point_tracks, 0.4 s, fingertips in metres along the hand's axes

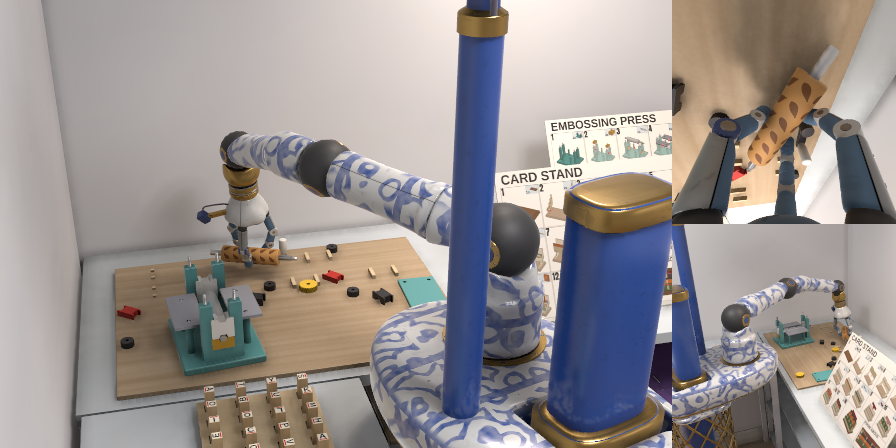R -181 60 1941, 4 82 57, 17 -57 80, 40, tips 0 -26 152, 23 19 149, -22 18 149. Base. Camera 935, -1 -91 -43
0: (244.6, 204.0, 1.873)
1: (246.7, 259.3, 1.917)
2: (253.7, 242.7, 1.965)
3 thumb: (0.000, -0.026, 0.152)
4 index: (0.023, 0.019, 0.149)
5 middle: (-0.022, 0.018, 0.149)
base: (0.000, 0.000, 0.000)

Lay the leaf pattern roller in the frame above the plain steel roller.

0: (256.2, 174.9, 1.804)
1: (259.1, 230.8, 1.854)
2: (264.3, 218.3, 1.891)
3 thumb: (0.000, -0.003, 0.143)
4 index: (0.015, 0.006, 0.146)
5 middle: (-0.015, 0.003, 0.145)
